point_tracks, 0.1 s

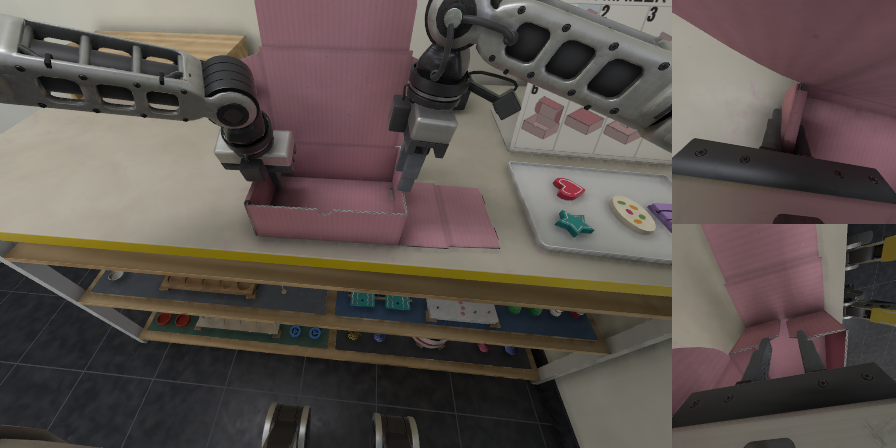R 108 -79 430, -9 63 77, -9 76 -64, 36. L -120 -80 517, 2 35 94, 100 6 -4, 9. Base. Head 5 50. Camera 363, 0 -65 -76
0: (430.7, 97.1, 0.337)
1: (402.4, 161.5, 0.448)
2: (404.9, 184.7, 0.412)
10: (251.7, 140.4, 0.404)
11: (278.9, 180.9, 0.516)
12: (263.5, 180.0, 0.517)
base: (0.000, 0.000, 0.000)
head: (0.088, 0.872)

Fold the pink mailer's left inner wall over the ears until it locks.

0: (429.8, 98.7, 0.340)
1: (402.1, 162.5, 0.450)
2: (404.5, 185.7, 0.414)
10: (254.4, 151.3, 0.418)
11: (280.2, 188.4, 0.530)
12: (265.6, 187.5, 0.531)
head: (0.090, 0.870)
